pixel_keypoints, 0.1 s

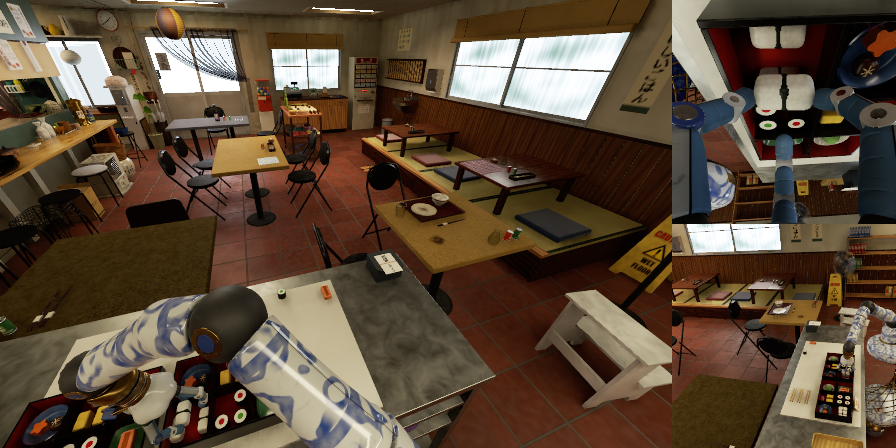R -347 434 600, 30 71 64, 20 -70 68, 53, tips 0 -36 147, 31 19 147, -28 16 145. Base. Camera 1598, 0 -84 -55

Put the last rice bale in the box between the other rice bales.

R316756514346800520361756503t500504499i497495499m500500500 B500500500
